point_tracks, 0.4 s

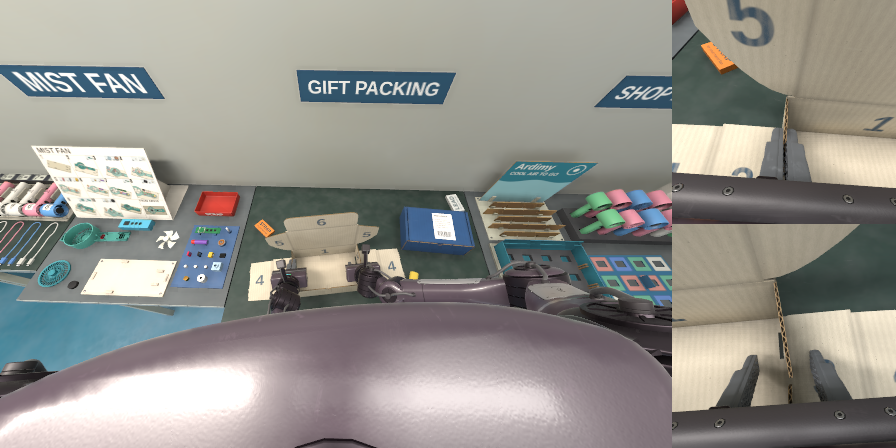R 83 152 844, -6 -8 99, 99 -9 5, 52. L -157 142 812, -8 -37 92, 99 -9 5, 2. Base. Head -6 60. Camera 1639, 0 -50 -87
0: (363.1, 272.8, 0.725)
1: (347.7, 264.2, 0.842)
2: (366.5, 262.3, 0.846)
10: (288.1, 282.4, 0.701)
11: (294.7, 261.7, 0.813)
12: (288.7, 262.3, 0.812)
base: (0.000, 0.000, 0.000)
head: (-0.100, 1.051)

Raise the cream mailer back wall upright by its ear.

0: (363.3, 273.5, 0.727)
1: (354.7, 263.9, 0.846)
2: (359.9, 263.4, 0.847)
10: (288.2, 282.7, 0.702)
11: (294.5, 261.8, 0.813)
12: (289.0, 262.3, 0.812)
head: (-0.099, 1.050)
